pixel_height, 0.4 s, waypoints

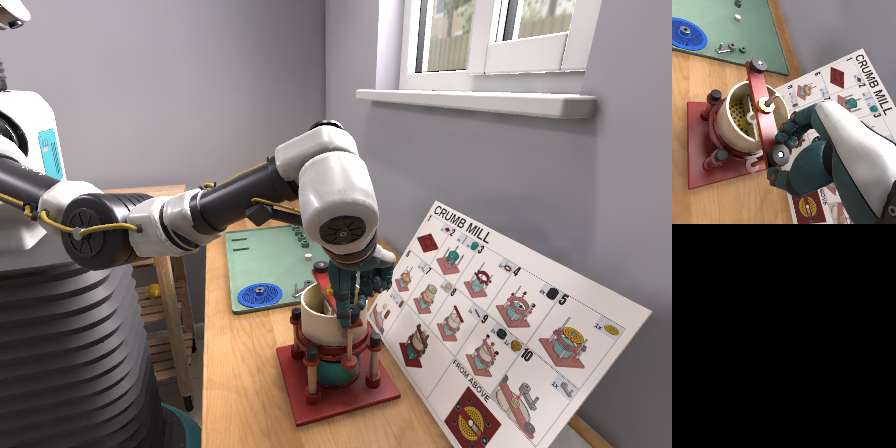R 24 300 438, 1 100 0, 33 -1 95, 32, tips 15 23 125, 24 70 125, 6 71 125, -10 40 66, -22 39 59. Base. Camera 490, 0 36 93, 100 -1 0

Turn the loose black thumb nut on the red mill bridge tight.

R350308190500500500490t500506500i500495500m500496500r500500500l501501500 B500500500
